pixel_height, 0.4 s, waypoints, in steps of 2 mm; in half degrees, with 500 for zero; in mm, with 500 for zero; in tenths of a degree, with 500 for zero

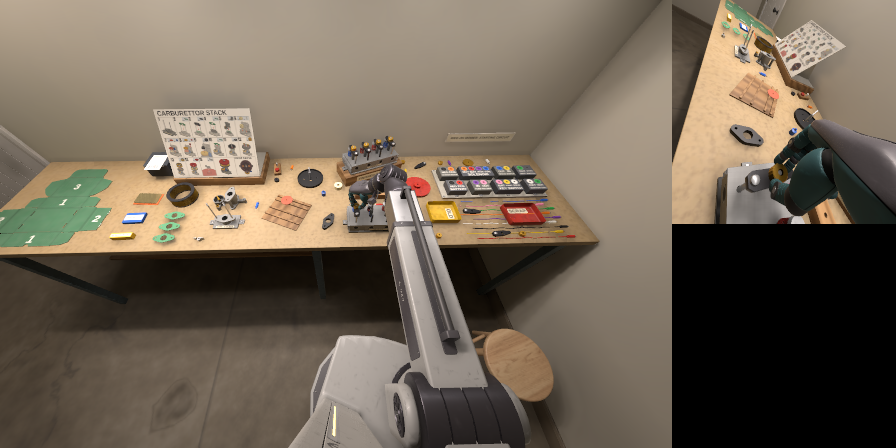R 86 702 592, -1 100 -2, -78 1 63, 17, tips 15 31 122, 24 63 123, 6 63 123, -8 29 71, -17 30 62. Base. Camera 1678, 0 82 58, 100 0 0

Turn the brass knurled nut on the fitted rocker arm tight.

R356204488500595499485t502518493i498491498m500490496r500499495l501500496 B500500500
